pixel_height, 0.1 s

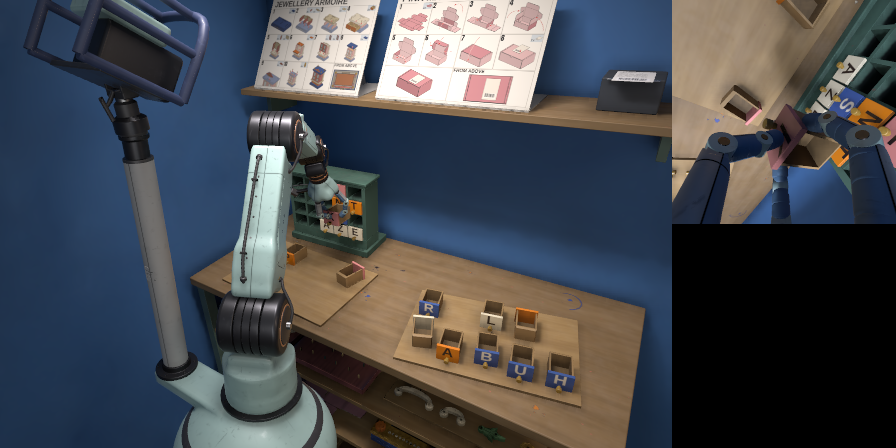R -56 641 1280, 17 95 26, 52 -31 80, 35, tips 0 -9 141, 31 12 146, -31 13 146. Base. Camera 871, -3 47 88, 100 6 0

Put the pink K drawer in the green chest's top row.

R336202257500499500485t500503498i478495493m522495493 B500500500
